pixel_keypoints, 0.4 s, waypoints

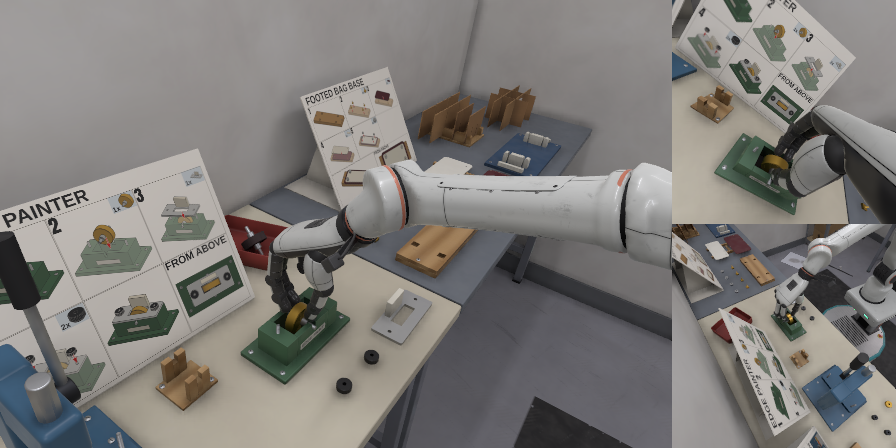R -62 138 823, -8 84 54, -80 -38 47, 22, tips 20 45 177, 33 88 178, 9 88 178, -14 60 80, -31 59 73. Camera 643, 8 -84 -54

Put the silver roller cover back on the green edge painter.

R471510486484614477452586492t501486499i500514500m500514500r500497510l500498507
